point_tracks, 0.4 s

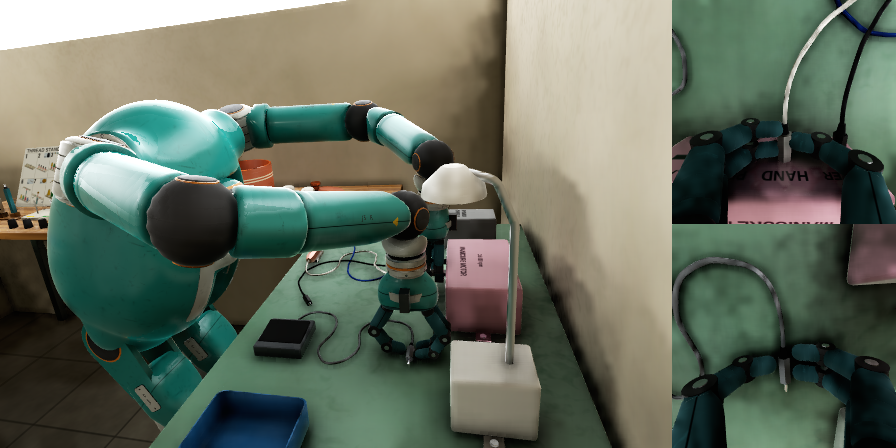R 120 208 703, 10 94 32, 96 -1 -27, 15, tips 0 -16 129, 12 16 130, -12 16 130. L 195 105 867, 9 94 32, 29 -34 90, 5, tips 0 13 128, 12 -9 130, -12 -10 130. Base. Camera 434, -9 -94 -32
0: (406.2, 285.9, 0.664)
1: (398.8, 352.2, 0.707)
2: (420.7, 353.7, 0.698)
3: (0.000, -0.016, 0.129)
4: (0.012, 0.016, 0.130)
5: (-0.012, 0.016, 0.130)
10: (432.9, 218.6, 0.828)
11: (434.2, 273.2, 0.878)
12: (433.2, 278.8, 0.855)
13: (0.000, 0.013, 0.128)
14: (0.012, -0.009, 0.130)
15: (-0.012, -0.010, 0.130)
base: (0.000, 0.000, 0.000)

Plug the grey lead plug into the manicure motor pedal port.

0: (406.0, 286.3, 0.664)
1: (402.0, 352.8, 0.706)
2: (417.0, 353.8, 0.699)
3: (0.000, -0.012, 0.129)
4: (0.012, 0.008, 0.130)
5: (-0.012, 0.008, 0.130)
10: (432.1, 218.6, 0.828)
11: (433.3, 273.6, 0.876)
12: (432.5, 278.1, 0.858)
13: (0.000, -0.004, 0.117)
14: (0.012, 0.005, 0.121)
15: (-0.012, 0.005, 0.121)
